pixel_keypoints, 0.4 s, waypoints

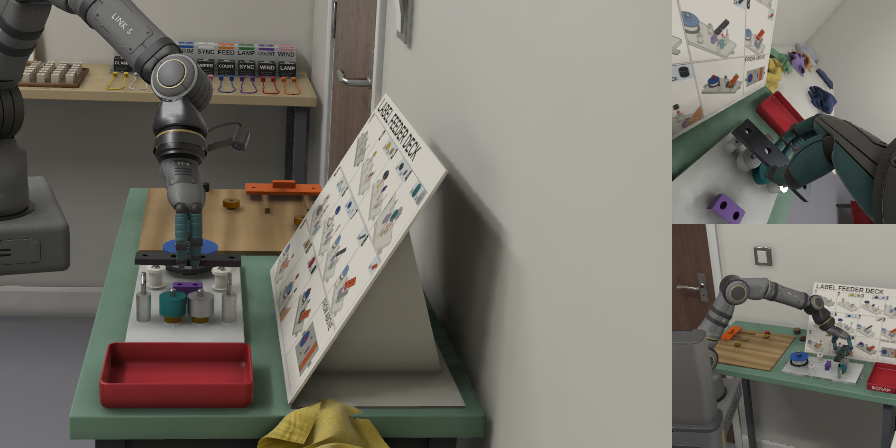R -179 37 1363, -5 95 30, 10 30 -95, 22, tips 13 21 104, 20 56 105, 5 56 105. Base. Camera 541, 5 -95 -29

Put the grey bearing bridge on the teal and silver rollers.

R352411497351549492350559502t501510497i499495499m500496498 B500500500
